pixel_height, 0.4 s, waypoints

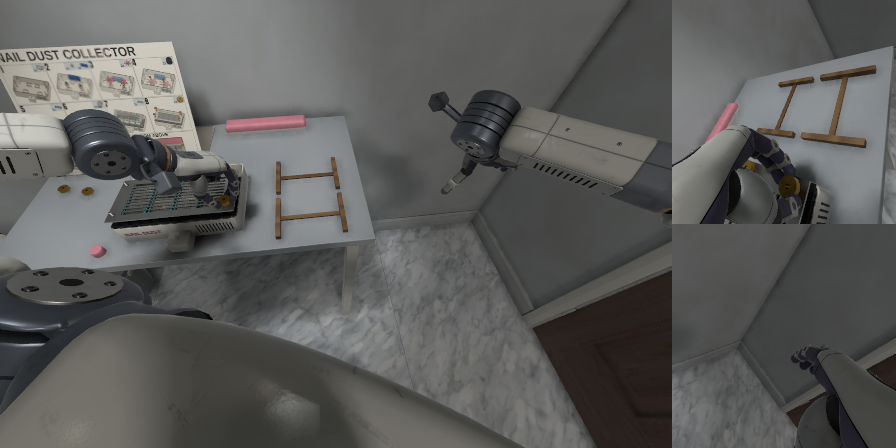R 298 409 422, 1 100 8, 84 -6 54, 96, tips 15 -29 113, 21 122 114, 4 122 115, -12 123 111, -29 119 90. L -241 418 367, 0 100 0, -61 1 -79, 17, tips 15 -31 124, 23 -63 125, 7 -62 124, -10 -43 56, -22 -42 51. Base. Head 23 54. Camera 520, 0 81 58, 100 0 0

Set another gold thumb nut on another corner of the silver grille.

R468176111t500500500i500500500m500500499r500501500l500500500 L221196106500500500485t502487497i499508497m500505499r500501500l500500500 B500500500
